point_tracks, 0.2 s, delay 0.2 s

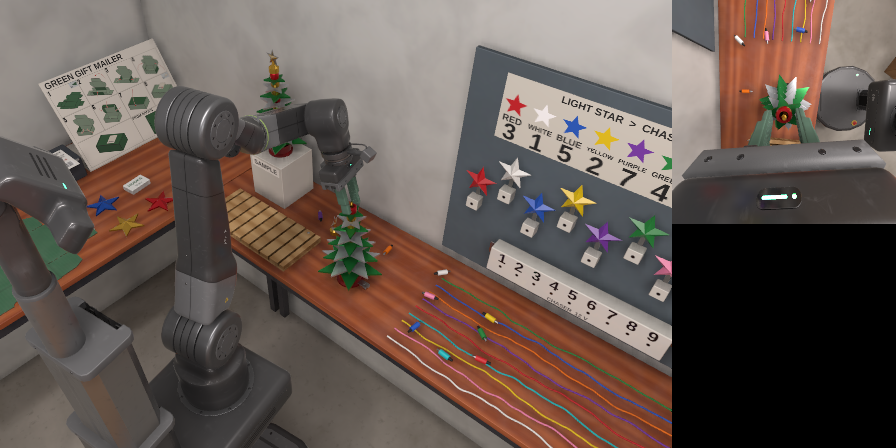R 34 -47 1312, 23 80 56, -51 59 -63, 33. Base. Camera 1112, 0 -73 -68
0: (338.0, 158.6, 1.246)
1: (355.2, 196.5, 1.329)
2: (344.0, 209.3, 1.296)
base: (0.000, 0.000, 0.000)

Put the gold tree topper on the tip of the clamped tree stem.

0: (333.1, 143.9, 1.249)
1: (350.7, 183.6, 1.329)
2: (335.0, 194.6, 1.303)
